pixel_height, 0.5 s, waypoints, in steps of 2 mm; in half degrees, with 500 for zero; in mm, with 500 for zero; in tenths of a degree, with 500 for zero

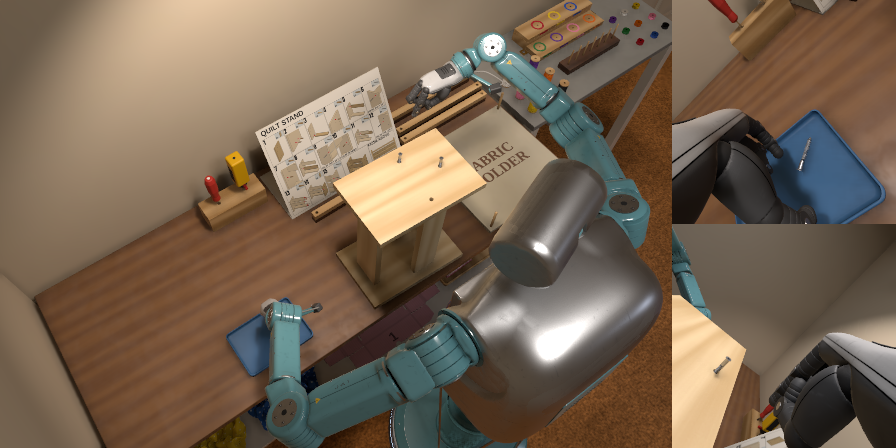R 170 1135 981, -46 87 -21, -79 -50 -36, 0, tips 21 44 80, 17 48 125, 6 44 75. L -176 1516 584, 11 98 -15, 63 -18 -76, 40, tips 16 -8 121, 15 -82 117, 6 -44 74. Base. Camera 2397, -2 86 51, 100 2 0

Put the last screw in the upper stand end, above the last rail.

R415111631t500500501i500500500m500500500 L276323429510451514471t502478485i503520490m500500500 B500500500
